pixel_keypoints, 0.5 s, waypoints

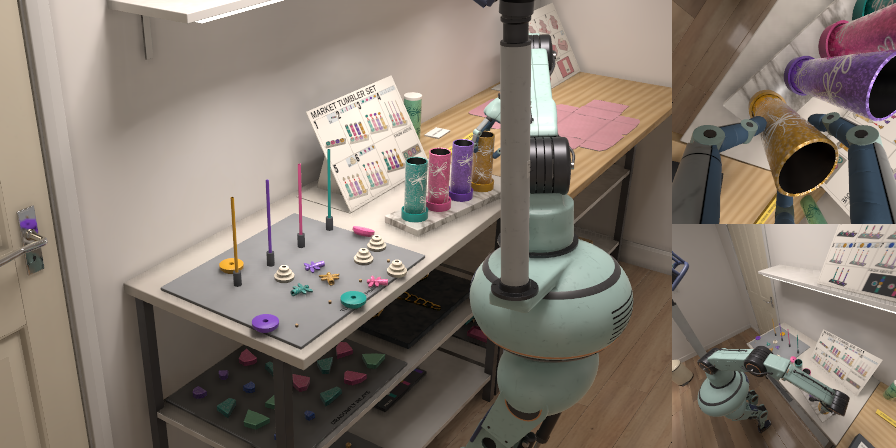R 421 -210 2504, -34 87 36, -85 -44 27, 53, tips 0 -31 146, 32 20 146, -30 19 147. Base. Camera 1057, 0 -90 -44

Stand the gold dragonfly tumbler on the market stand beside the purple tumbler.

R665330500662399499633378501t500485500i509505500m490505500
